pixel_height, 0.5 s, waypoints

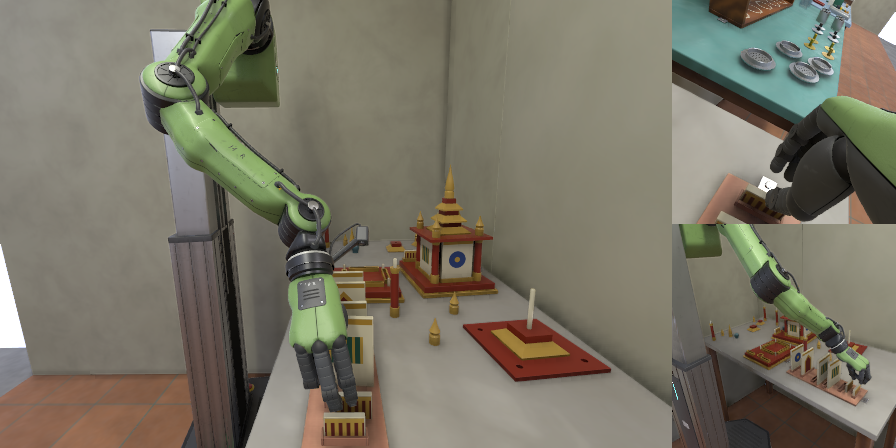R 1 267 327, 18 98 -4, -1 -4 -100, 15, tips 15 32 125, 23 62 125, 6 62 125, -10 40 66. Base. Camera 354, -1 19 98, 100 3 0

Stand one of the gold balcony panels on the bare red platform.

R342414049504504501501t500500500i500500500m500500500r500500500 B500500500
